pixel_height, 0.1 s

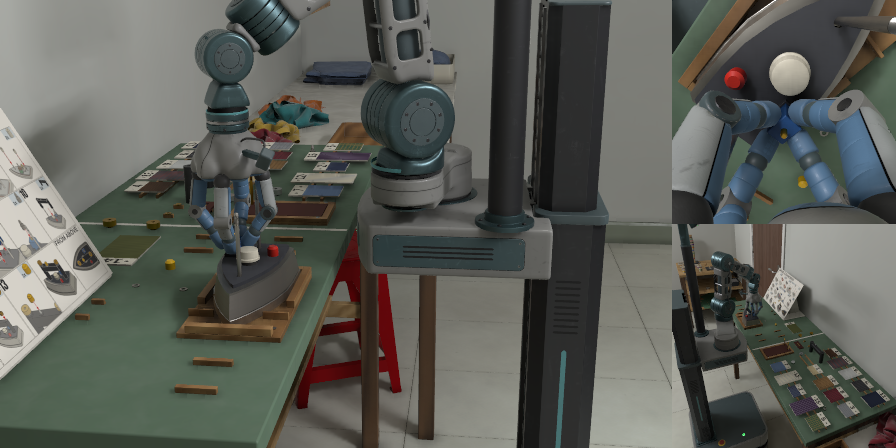R -156 407 1213, 0 100 0, -99 0 15, 15, tips 0 -17 157, 19 0 158, 0 17 157, -19 0 158. Base. Camera 493, -1 31 95, 100 2 0

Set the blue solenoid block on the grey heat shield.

R234237086500500500504t500497500i503500500m500503500r497500500 B500500500
